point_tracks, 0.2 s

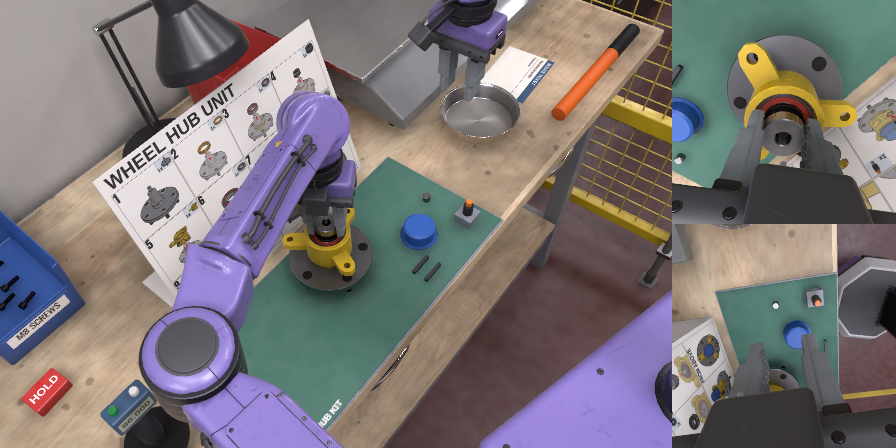R 181 -205 927, 7 60 80, 78 46 -41, 31. L -15 0 960, 7 60 80, -99 -7 14, 34. Base. Camera 888, -7 -60 -80
0: (467.0, 12.5, 0.831)
1: (443.9, 76.8, 0.938)
2: (473.9, 89.7, 0.917)
10: (318.1, 170.1, 0.865)
11: (307.9, 221.5, 0.964)
12: (343.1, 224.1, 0.956)
base: (0.000, 0.000, 0.000)

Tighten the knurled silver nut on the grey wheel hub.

0: (466.2, 12.4, 0.832)
1: (443.5, 76.8, 0.938)
2: (473.5, 89.6, 0.917)
10: (317.6, 169.8, 0.865)
11: (307.5, 212.5, 0.975)
12: (342.8, 232.9, 0.947)
base: (0.000, 0.000, -0.001)
